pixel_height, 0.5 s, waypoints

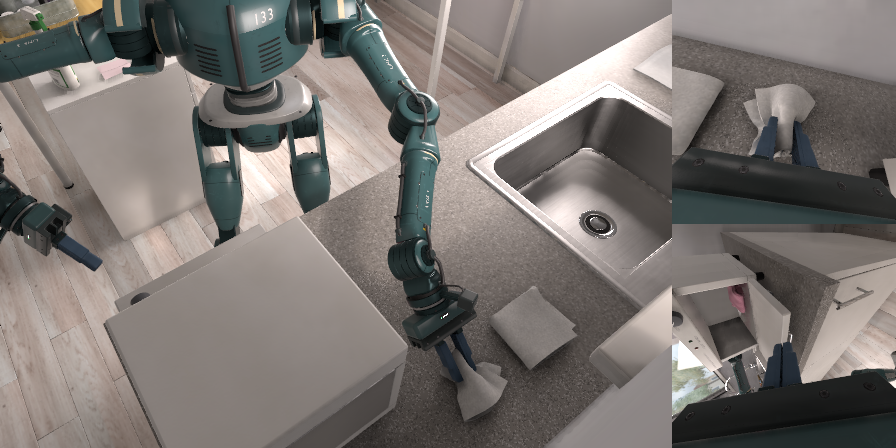R -442 735 487, 76 54 -35, -49 84 23, 1. L 199 818 321, 42 65 -63, -83 1 -55, 19. Base. Camera 848, -1 79 61, 100 2 0

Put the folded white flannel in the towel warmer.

R092261113500500500505 L449333083501500501495 B500500500
